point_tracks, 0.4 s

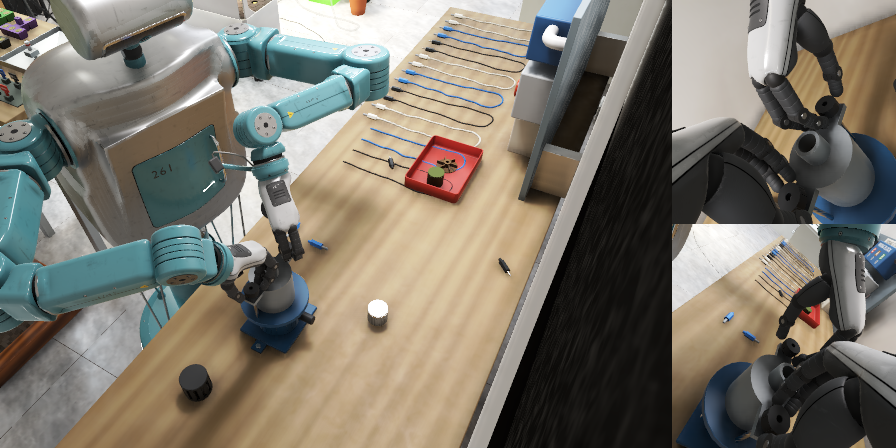R -149 111 922, 2 68 73, 67 -55 49, 29, tips 15 25 124, 21 69 125, 4 69 125. L -96 41 984, 3 68 73, -44 -65 62, 30, tips 15 -24 124, 21 -69 126, 4 -70 125. Camera 920, -3 -68 -73
0: (238.0, 241.6, 0.834)
1: (238.0, 295.9, 0.910)
2: (259.4, 278.5, 0.934)
3: (0.015, 0.025, 0.124)
4: (0.021, 0.069, 0.125)
5: (0.004, 0.069, 0.125)
10: (275.6, 198.8, 0.896)
11: (277.9, 236.0, 0.999)
12: (288.1, 254.4, 0.968)
13: (0.015, -0.024, 0.124)
14: (0.021, -0.069, 0.126)
15: (0.004, -0.070, 0.125)

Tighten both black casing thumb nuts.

0: (237.5, 241.4, 0.833)
1: (248.9, 296.3, 0.908)
2: (248.4, 278.0, 0.934)
3: (0.015, 0.030, 0.124)
4: (0.021, 0.065, 0.126)
5: (0.004, 0.067, 0.125)
10: (275.6, 199.1, 0.894)
11: (274.5, 244.0, 0.985)
12: (292.3, 247.0, 0.979)
13: (0.015, -0.032, 0.124)
14: (0.021, -0.059, 0.126)
15: (0.004, -0.061, 0.125)
